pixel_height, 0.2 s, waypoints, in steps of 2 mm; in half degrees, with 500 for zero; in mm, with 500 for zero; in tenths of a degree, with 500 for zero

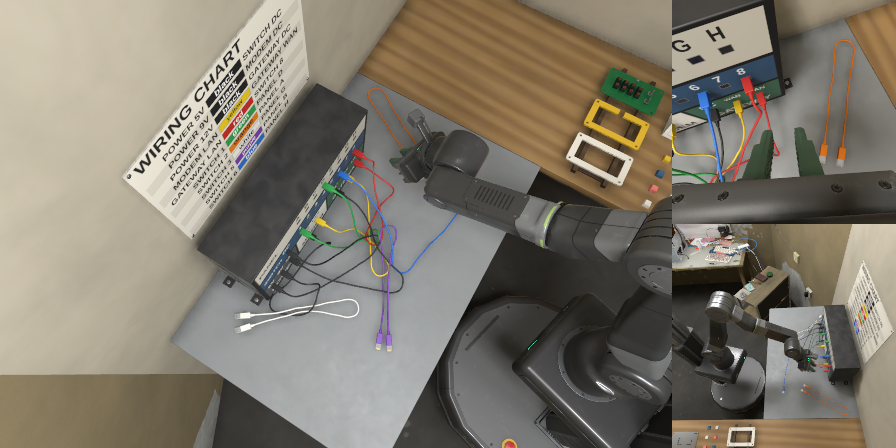R 133 957 454, -37 84 38, 73 1 69, 23. Base. Camera 1878, -1 95 30, 100 1 0

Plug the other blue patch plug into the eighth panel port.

R408159458500517499500 B500500500
